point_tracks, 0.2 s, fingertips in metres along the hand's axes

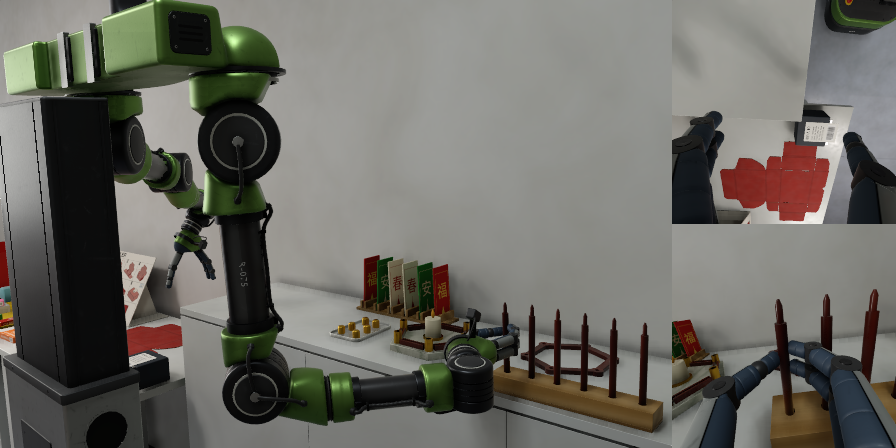R 326 212 1229, 70 -18 69, 71 8 -70, 6, tips 0 -12 145, 12 11 146, -12 11 147. L -448 169 1951, 3 99 14, -71 12 -70, 126, tips 0 75 145, 12 -74 147, -12 -74 147. Base. Camera 509, -3 -99 -14
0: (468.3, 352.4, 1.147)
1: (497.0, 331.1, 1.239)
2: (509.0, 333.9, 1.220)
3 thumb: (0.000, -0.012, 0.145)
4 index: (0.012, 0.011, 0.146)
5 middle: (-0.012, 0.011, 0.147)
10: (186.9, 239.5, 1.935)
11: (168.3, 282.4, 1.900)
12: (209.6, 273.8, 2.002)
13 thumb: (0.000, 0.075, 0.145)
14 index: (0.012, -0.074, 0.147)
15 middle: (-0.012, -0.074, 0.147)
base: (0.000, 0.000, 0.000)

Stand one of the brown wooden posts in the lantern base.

0: (468.6, 346.6, 1.147)
1: (498.7, 327.1, 1.236)
2: (508.0, 329.1, 1.222)
3 thumb: (0.000, 0.004, 0.137)
4 index: (0.012, -0.002, 0.141)
5 middle: (-0.012, -0.001, 0.141)
10: (187.0, 239.5, 1.935)
11: (168.4, 282.4, 1.900)
12: (209.6, 273.8, 2.002)
